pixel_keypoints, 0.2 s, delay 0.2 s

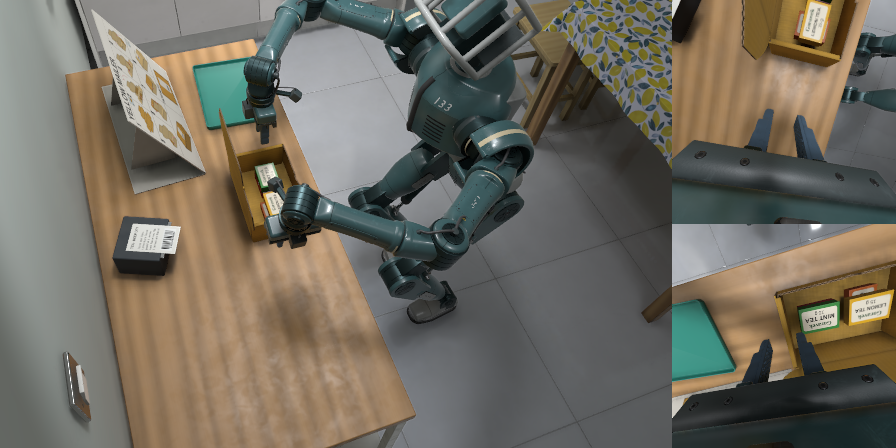R -190 -234 1566, -8 56 83, 33 80 -51, 35. L -105 34 1337, -18 34 92, 94 -22 26, 30. Base. Camera 2120, 6 -55 -83

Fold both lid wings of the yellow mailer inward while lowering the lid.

R416273513419317511421336512 L458494500 B500500500
